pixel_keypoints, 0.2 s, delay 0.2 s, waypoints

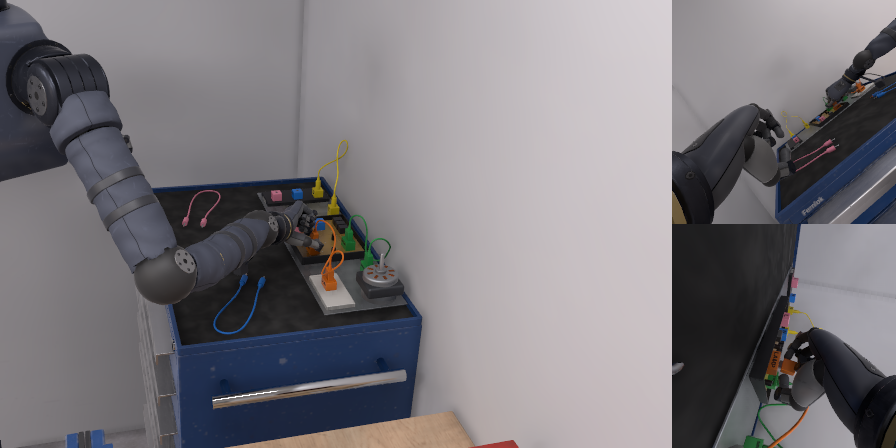R -36 34 1712, 77 35 54, -30 -54 78, 12, tips 14 29 106, 18 68 109, 6 44 65, -10 42 57, -22 41 52. L -473 -137 1811, 70 65 29, -71 61 35, 8, tips 17 -30 106, 18 -64 108, 6 -43 74, -10 -40 66, -21 -39 60. Base. Camera 841, 6 -89 -45

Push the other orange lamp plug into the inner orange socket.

R436476498484516494479503498t503498501i500499500m500500508r500498508l501499505 L249354500286416501295401500t500500500i500500501m500500499r500500500l500500500 B500500500
